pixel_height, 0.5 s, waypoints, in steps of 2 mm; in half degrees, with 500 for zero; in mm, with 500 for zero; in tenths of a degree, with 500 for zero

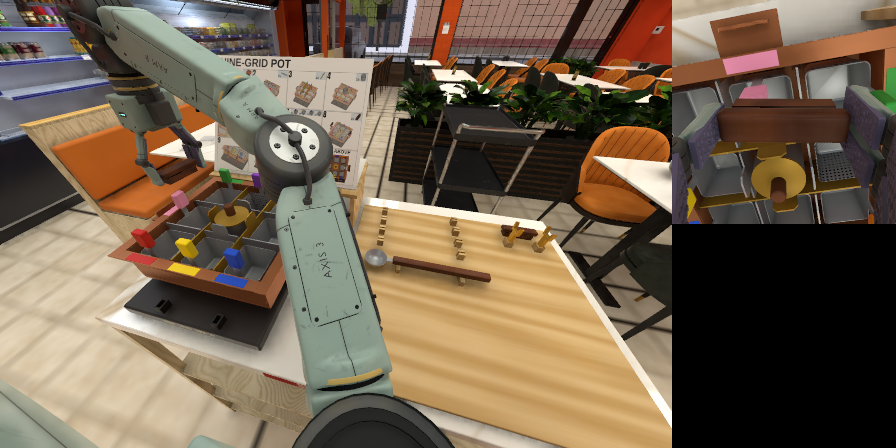R -343 227 446, -1 100 1, 42 0 91, 82. Base. Camera 1344, 0 65 76, 100 0 0

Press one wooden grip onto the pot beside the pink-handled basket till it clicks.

R157195527498479499491 B500500500
